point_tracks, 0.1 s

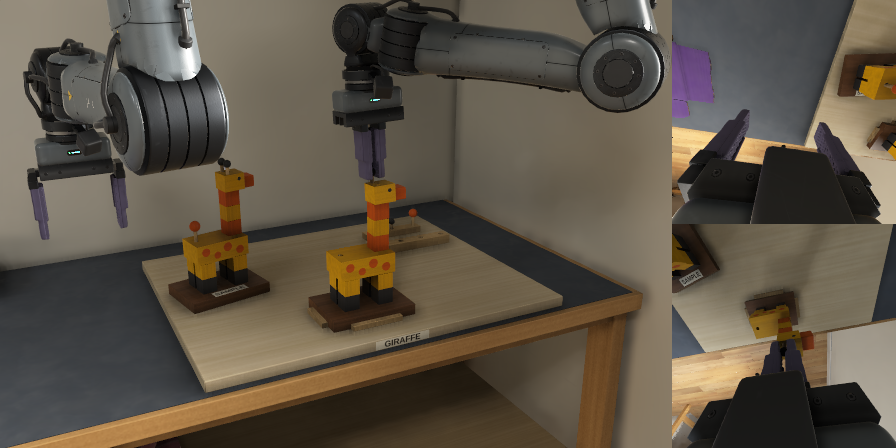R 54 -82 1092, 7 96 28, 91 -18 37, 10. L -357 -1 1017, 2 95 33, 91 -15 38, 94. Base. Camera 522, -2 -95 -33
0: (365.8, 89.1, 1.058)
1: (361.8, 170.3, 1.087)
2: (379.2, 167.3, 1.098)
10: (70.6, 138.7, 0.978)
11: (124.0, 216.1, 1.038)
12: (39.7, 228.3, 0.996)
base: (0.000, 0.000, 0.000)

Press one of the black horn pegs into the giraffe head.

0: (367.2, 89.4, 1.056)
1: (358.5, 171.1, 1.084)
2: (383.0, 167.1, 1.099)
10: (70.6, 138.5, 0.978)
11: (124.0, 216.0, 1.038)
12: (39.6, 228.2, 0.995)
